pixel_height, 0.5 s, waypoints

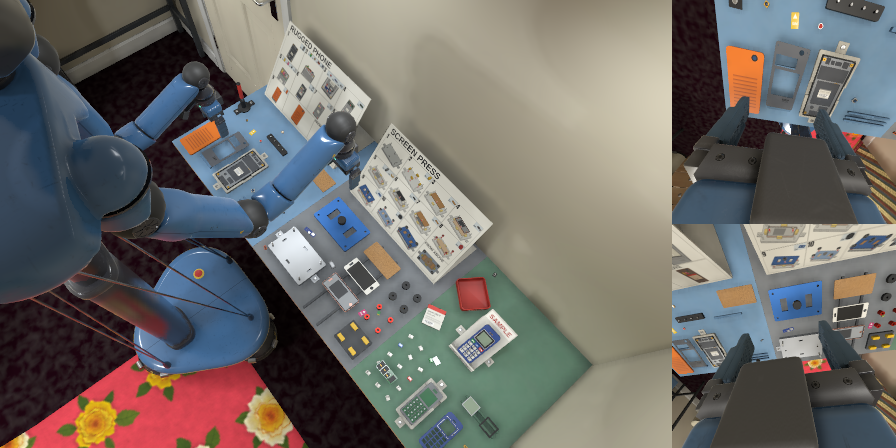R 19 1142 660, 2 100 2, 63 0 -77, 94. L -394 1249 907, 0 100 0, 62 -1 -78, 94. Base. Camera 1407, 0 92 40, 100 0 0

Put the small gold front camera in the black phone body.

R342172263500500500500 L215122159501499501500 B542592487
